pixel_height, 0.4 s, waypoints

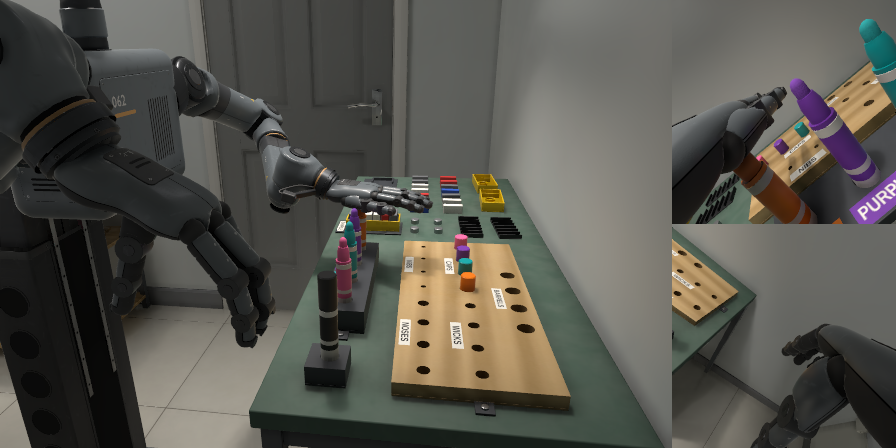R -124 199 363, 0 100 0, 99 0 -17, 96, tips 17 -13 122, 29 106 123, 6 107 125, -18 107 121. L 80 360 912, 45 88 -16, -83 48 28, 28, tips 60 -103 74, 33 -142 97, 6 -153 102, -22 -144 97. Base. Camera 412, -1 34 94, 100 3 0

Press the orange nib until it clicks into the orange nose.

R183305212500500499500 L382247024500500501499t498499501i500500500m500500500r500500500 B500500500
